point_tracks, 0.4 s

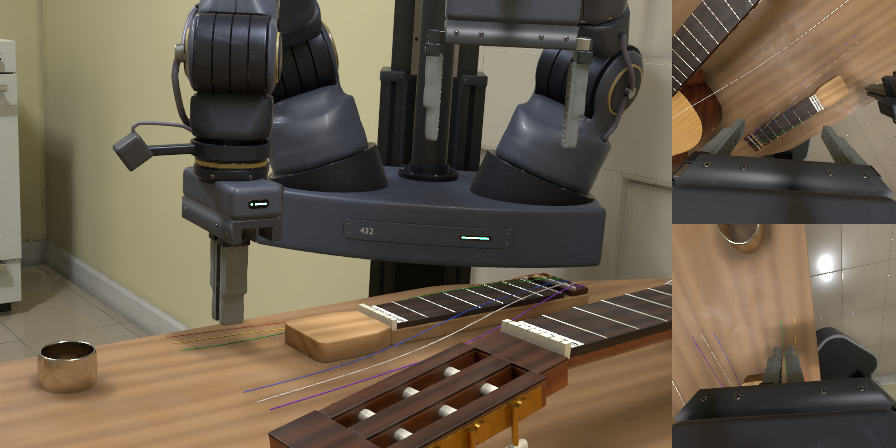R -97 75 847, -5 97 22, -51 -21 84, 6. L 146 -84 841, -5 97 22, -100 -6 7, 110. Camera 1060, 5 -97 -22
0: (229.7, 175.1, 0.820)
1: (232.7, 311.5, 0.836)
2: (220.8, 303.1, 0.858)
10: (511.5, -10.1, 0.815)
11: (426.3, 124.6, 0.846)
12: (573.6, 132.9, 0.837)

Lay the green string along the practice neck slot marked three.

0: (229.9, 194.5, 0.824)
1: (233.3, 330.2, 0.839)
2: (220.8, 320.7, 0.863)
10: (511.4, -10.1, 0.815)
11: (426.1, 124.5, 0.846)
12: (573.5, 132.9, 0.837)
